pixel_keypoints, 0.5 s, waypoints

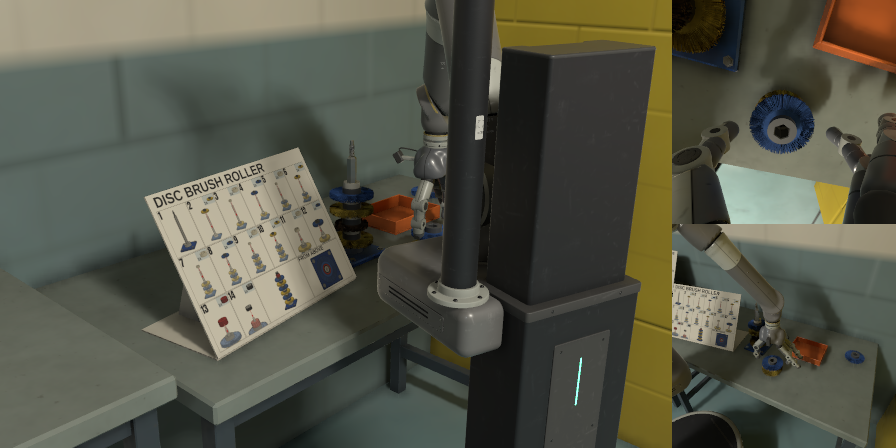R 223 -11 1746, 0 94 34, 53 -29 80, 120, tips 0 -74 176, 30 121 161, 0 69 178, -30 120 161. Base. Camera 651, 0 -94 -34

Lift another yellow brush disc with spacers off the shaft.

R549369553543452546571432539t500502499i500504497m500500500r500505496 B500500500
